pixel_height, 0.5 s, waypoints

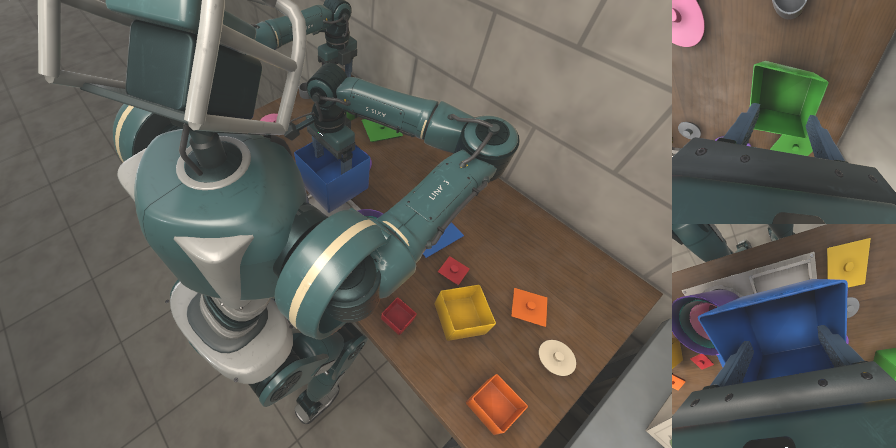R -23 617 590, 1 100 0, -61 0 79, 90. L -9 684 1010, 0 100 0, 82 0 57, 66. Base. Camera 811, -2 83 56, 100 2 0

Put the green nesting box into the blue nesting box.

R323187116500499501503 L337080127 B500500500
